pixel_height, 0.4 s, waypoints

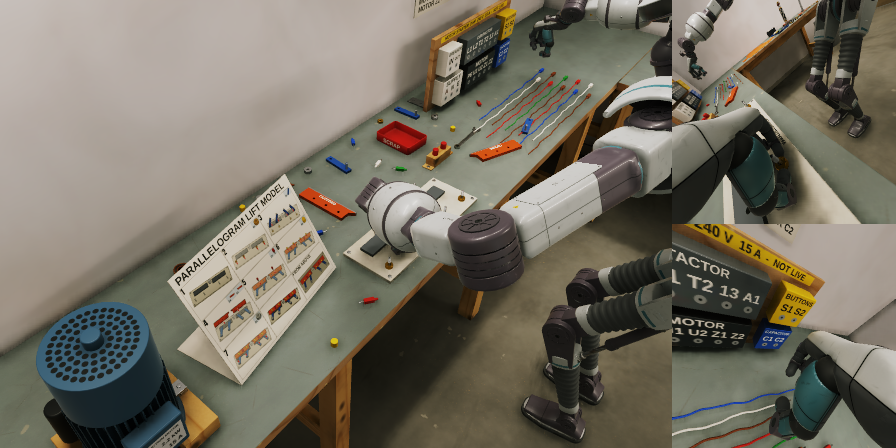R 804 933 2059, -1 100 -1, -20 0 98, 23, tips 25 28 133, 25 89 135, 8 54 93. L 209 1075 1102, 0 100 2, -82 1 -57, 12, tips 24 -34 133, 26 -78 134, 9 -55 80. Base. Camera 1085, 0 67 74, 100 0 0

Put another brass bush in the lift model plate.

R537052152500500500499t500500500i500500500m500500500 L409247008500500500512t500506501i498490501m500500513 B500500500
